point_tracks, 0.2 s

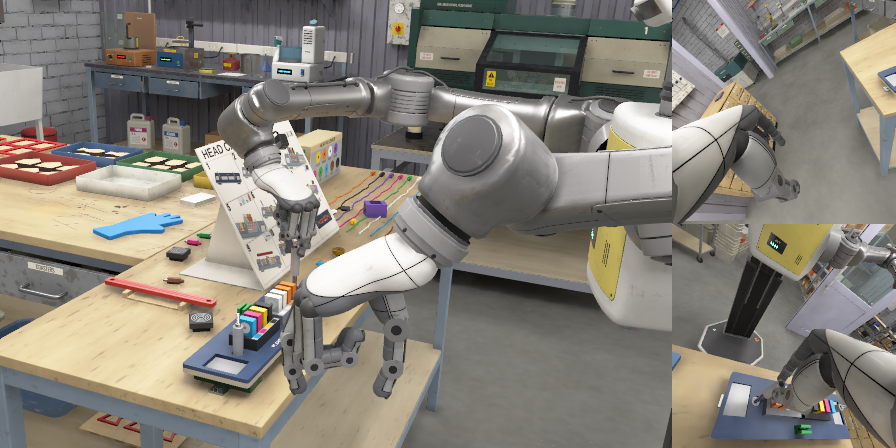R -69 41 1192, -3 95 32, 76 22 -61, 4, tips 16 35 134, 17 60 135, 7 49 68, -11 47 60. L 4 138 611, -5 95 31, 100 3 6, 37, tips 13 -14 134, 16 -88 136, 7 -47 80, -11 -43 71. Base. Camera 551, 5 -95 -31
0: (295.9, 179.4, 1.153)
1: (290.5, 244.8, 1.199)
2: (300.4, 248.1, 1.185)
3: (0.016, 0.035, 0.134)
4: (0.017, 0.060, 0.135)
5: (0.007, 0.049, 0.068)
6: (-0.011, 0.047, 0.060)
10: (347.0, 252.2, 0.574)
11: (371.6, 379.1, 0.613)
12: (307.2, 377.8, 0.610)
13: (0.013, -0.014, 0.134)
14: (0.016, -0.088, 0.136)
15: (0.007, -0.047, 0.080)
16: (-0.011, -0.043, 0.071)
base: (0.000, 0.000, 0.000)

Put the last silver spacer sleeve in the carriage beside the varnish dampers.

0: (296.2, 182.8, 1.156)
1: (291.4, 248.1, 1.200)
2: (299.9, 251.0, 1.188)
3: (0.015, 0.052, 0.129)
4: (0.020, 0.043, 0.128)
10: (347.2, 252.1, 0.574)
11: (371.7, 379.1, 0.613)
12: (307.4, 377.7, 0.610)
13: (0.013, -0.013, 0.134)
14: (0.016, -0.088, 0.135)
